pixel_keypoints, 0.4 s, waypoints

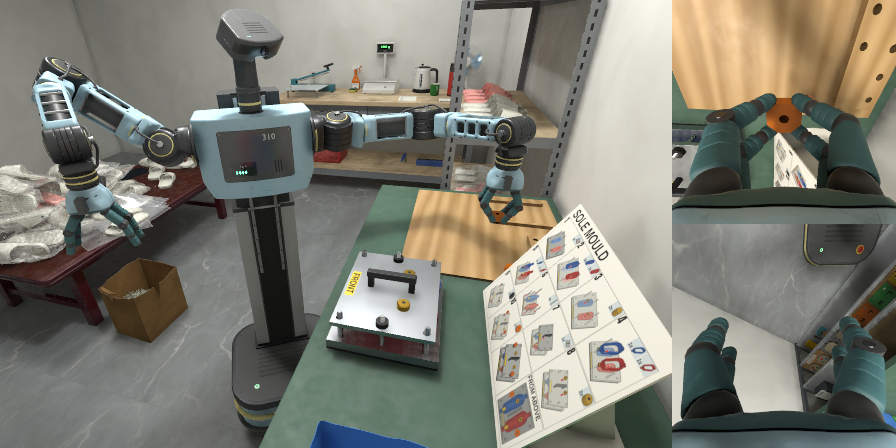R -518 37 812, 3 88 48, 97 -14 20, 112, tips 19 -66 131, 19 66 131, -19 66 131, -19 -66 131. L 424 -24 946, 4 87 49, 97 9 -23, 14, tips 19 15 129, 19 -15 130, -19 -14 130, -19 14 130. Base. Camera 603, -3 -88 -48

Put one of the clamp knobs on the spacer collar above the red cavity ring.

R252450500239530500302517500 L637459350633530364624531353t499483492i500528485m500528484r500471484
